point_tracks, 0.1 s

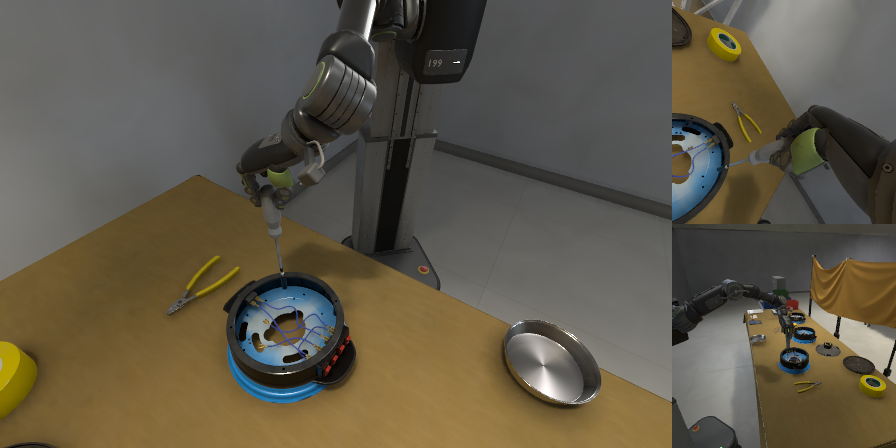R -107 -40 519, -1 65 76, -95 -25 20, 18, tips 17 31 113, 25 65 113, 9 66 114, -12 41 61, -26 46 51. Camera 579, 2 -75 -66
0: (254.5, 133.0, 0.428)
1: (278.6, 200.6, 0.516)
2: (257.1, 194.9, 0.523)
3: (0.017, 0.031, 0.113)
4: (0.025, 0.065, 0.113)
5: (0.009, 0.066, 0.114)
6: (-0.012, 0.041, 0.061)
7: (-0.026, 0.046, 0.051)

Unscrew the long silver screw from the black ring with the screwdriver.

0: (254.5, 134.7, 0.429)
1: (274.2, 200.7, 0.518)
2: (261.3, 197.3, 0.523)
3: (0.023, 0.070, 0.092)
4: (0.023, 0.046, 0.107)
5: (0.006, 0.047, 0.106)
7: (-0.026, 0.046, 0.050)
